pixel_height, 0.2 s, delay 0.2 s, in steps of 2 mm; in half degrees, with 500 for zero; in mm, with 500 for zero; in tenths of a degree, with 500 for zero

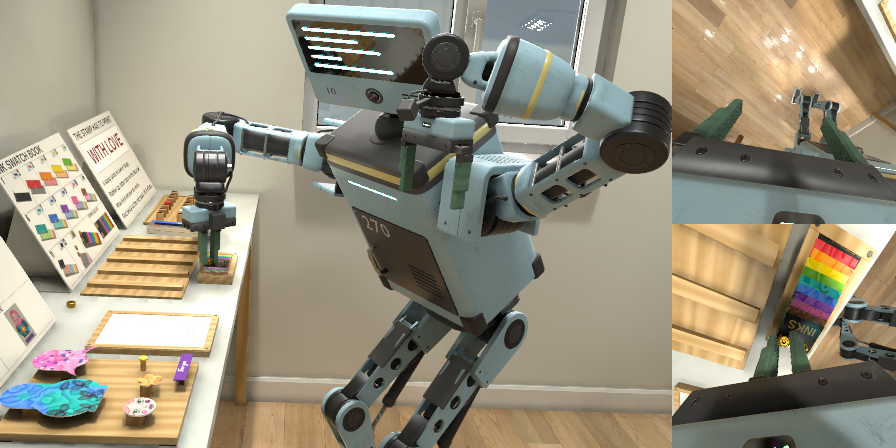R -252 523 1465, 0 100 0, 77 0 63, 16. L 166 243 1053, 0 100 0, -57 0 82, 110. Base. Camera 1378, 2 28 96, 100 -7 0

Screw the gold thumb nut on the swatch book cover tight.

R208256427500395500515 L430191568
